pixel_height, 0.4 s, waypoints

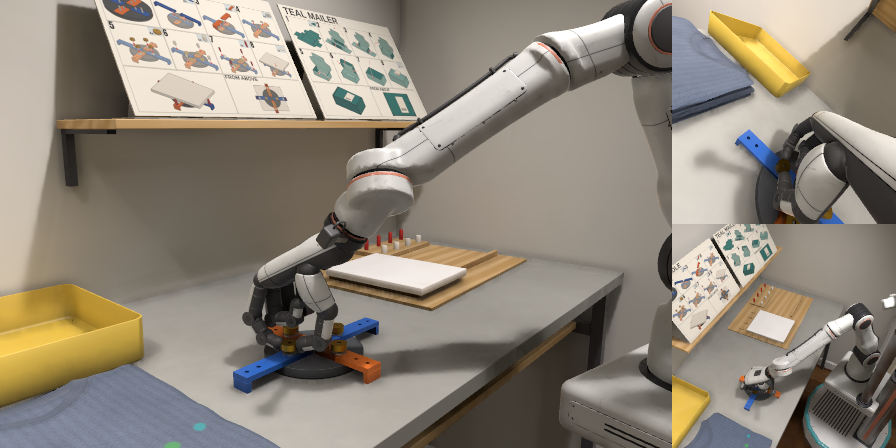R -68 333 778, 0 100 -1, -87 0 49, 7, tips 19 46 154, 30 85 156, 9 63 98, -14 59 88, -30 57 79. Base. Camera 358, 0 18 98, 100 0 0

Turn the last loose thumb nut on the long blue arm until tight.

R290350025500500500507t501494500i499505500m500500500r500500499l500500500 B500500500
